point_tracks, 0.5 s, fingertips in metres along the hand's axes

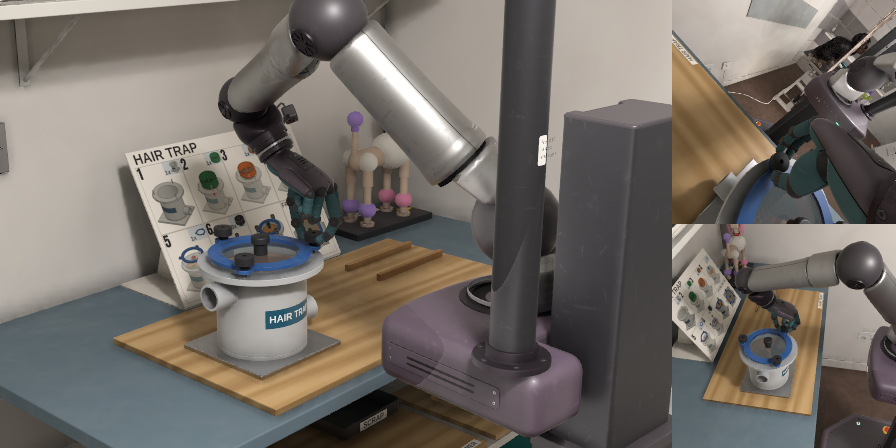R -36 14 1618, 0 95 30, 90 13 -41, 21, tips 14 28 124, 23 65 125, 6 64 125, -10 43 56, -22 41 51. Base. Camera 685, 0 -96 -29
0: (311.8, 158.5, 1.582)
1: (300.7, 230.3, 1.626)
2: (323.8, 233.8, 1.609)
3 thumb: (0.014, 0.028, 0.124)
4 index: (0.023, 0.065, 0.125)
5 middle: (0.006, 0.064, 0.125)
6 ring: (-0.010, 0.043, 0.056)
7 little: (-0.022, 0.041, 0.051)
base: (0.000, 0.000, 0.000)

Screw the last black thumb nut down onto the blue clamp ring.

0: (311.9, 158.1, 1.583)
1: (307.6, 229.9, 1.628)
2: (317.5, 233.8, 1.608)
3 thumb: (0.017, 0.043, 0.120)
4 index: (0.023, 0.060, 0.124)
5 middle: (0.006, 0.060, 0.124)
6 ring: (-0.010, 0.042, 0.056)
7 little: (-0.021, 0.041, 0.051)
